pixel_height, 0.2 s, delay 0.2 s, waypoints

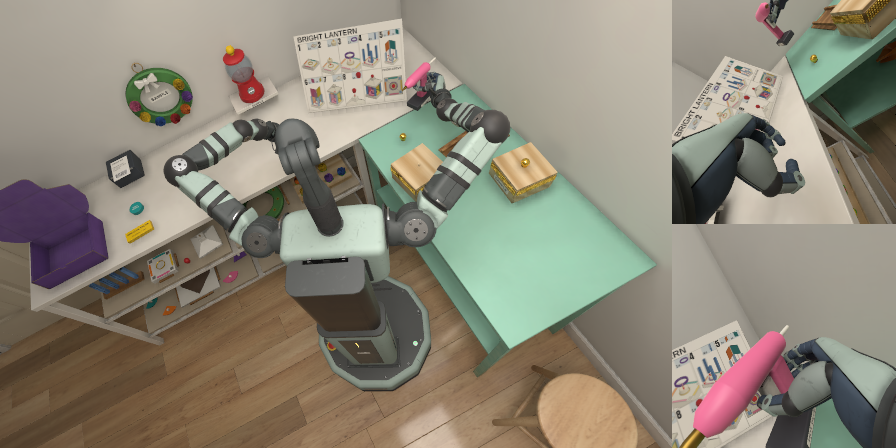R 108 974 1064, -70 30 64, 67 0 74, 45, tips 13 8 104, 17 66 106, 3 66 105, -11 66 102. L -352 1040 912, 4 100 3, -72 5 -69, 14, tips 14 -21 90, 14 -58 92, 5 -37 62, -8 -33 55. Base. Camera 1173, -18 86 47, 98 20 0

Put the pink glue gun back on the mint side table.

R436098107501483502484t502510499i500494499m500497500r500499500 L298144133501500501499t500500500i500500499m500500500r500500500 B500500500
